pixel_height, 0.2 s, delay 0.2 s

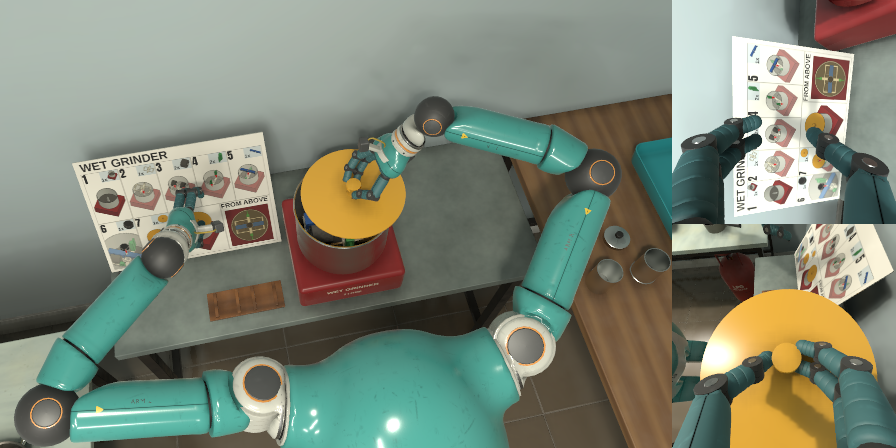R 53 1078 651, -58 81 -14, -20 2 98, 20, tips 0 -18 144, 12 20 146, -12 16 145. L -276 1131 621, 5 65 76, 13 75 -65, 48, tips 0 33 145, 12 -32 146, -12 -32 147. Base. Camera 1402, 1 89 46, 100 -1 0

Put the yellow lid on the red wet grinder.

R344188318501497501485t500528485i500473488m500478490 L197210270500500500500t500500500i500500500m500500500 B500500500
